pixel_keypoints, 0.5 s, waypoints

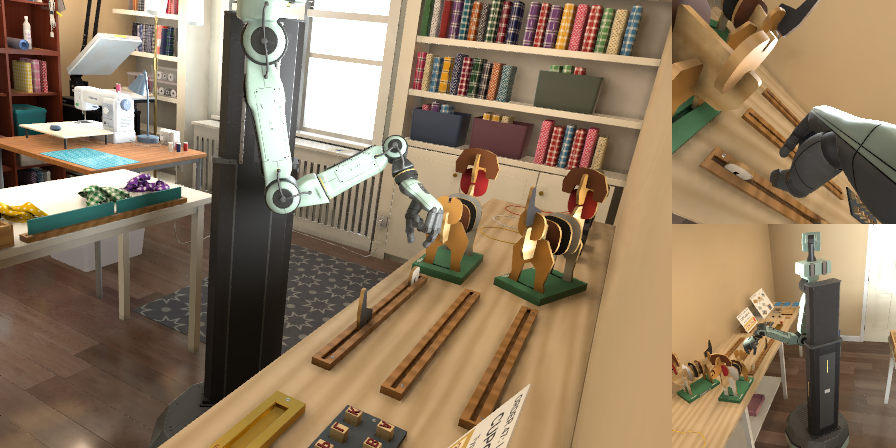R 232 43 1491, -21 97 13, 83 25 -49, 12, tips 20 34 149, 21 79 150, 8 52 89, -13 49 80. Base. Camera 632, 11 -94 -31

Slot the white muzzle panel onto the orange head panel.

R587490512571548513584555510t500499500i500500500m500500500r500500500 B500500500
